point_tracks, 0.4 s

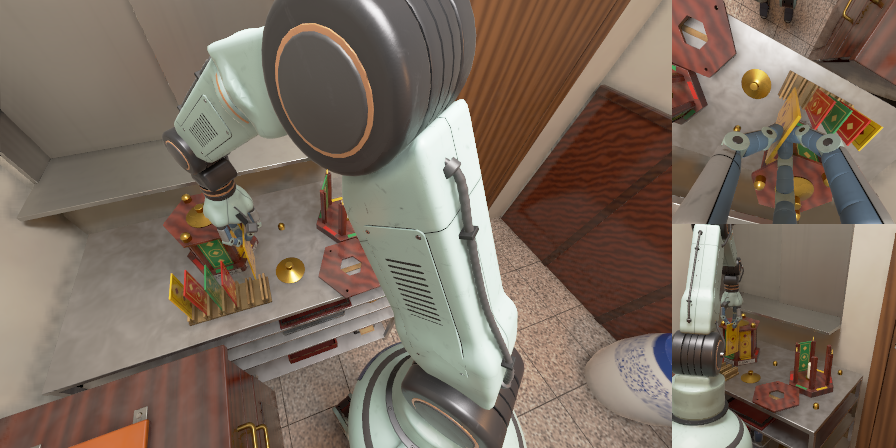R -217 30 617, 0 62 78, -97 20 -15, 1, tips 0 -9 147, 5 5 146, -6 5 145. Base. Head -34 51. Camera 756, 0 -62 -78
0: (224.9, 200.2, 0.523)
1: (246.4, 234.9, 0.618)
2: (237.3, 236.7, 0.615)
3: (0.000, -0.009, 0.147)
4: (0.005, 0.005, 0.146)
5: (-0.006, 0.005, 0.145)
base: (0.000, 0.000, 0.000)
head: (-0.596, 0.898)

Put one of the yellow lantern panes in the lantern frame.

0: (262.7, 167.7, 0.531)
1: (279.1, 207.2, 0.626)
2: (269.5, 208.4, 0.624)
3: (0.000, 0.007, 0.138)
4: (-0.010, -0.006, 0.134)
5: (0.007, -0.005, 0.135)
head: (-0.594, 0.898)
